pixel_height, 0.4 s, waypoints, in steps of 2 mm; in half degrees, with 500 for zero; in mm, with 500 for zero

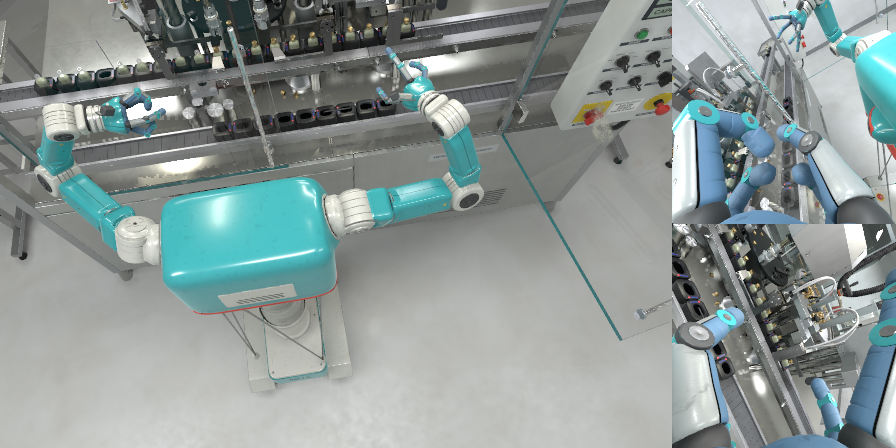R 116 1012 847, -50 29 82, 80 -22 56, 91, tips 0 -54 123, 96 0 108, 0 50 123, -96 0 108. L -453 955 717, 93 22 29, 34 -24 -91, 6, tips 0 0 123, 19 0 91, 0 -20 91, -19 0 91. Camera 2317, -4 92 40, 100 4 0

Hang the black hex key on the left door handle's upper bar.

R387078638501491468470t500512499i500500500m500480488r500500500 L159110681500500500499t500500500i500500500m500500500r500500500
